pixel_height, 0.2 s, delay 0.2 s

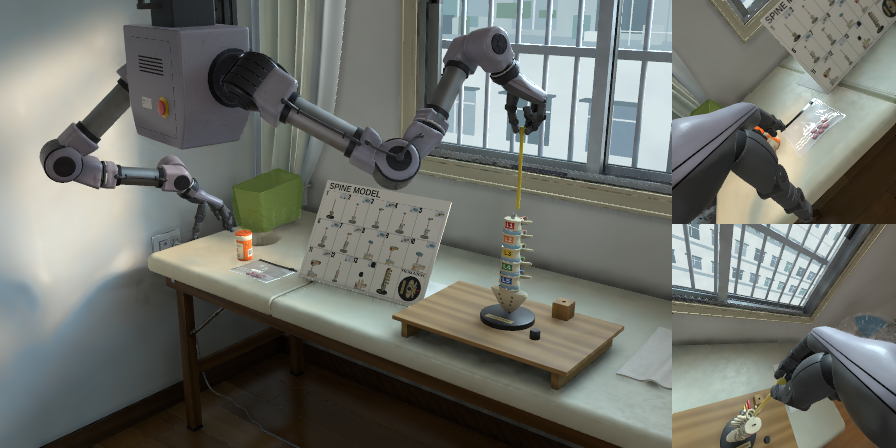R 417 347 1797, -2 98 18, 99 -1 15, 7, tips 17 34 125, 21 57 126, 5 55 125, -11 40 66, -27 38 60. L -369 721 2219, 0 100 0, -80 0 -61, 96, tips 15 12 123, 26 -105 124, 5 -106 125, -16 -106 122, -40 -102 103. Base. Camera 866, 0 30 95, 100 1 0

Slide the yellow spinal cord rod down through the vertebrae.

R522131509502500500497t500502500i500500500m500499500r500500500l500500499 L211230145m500500500
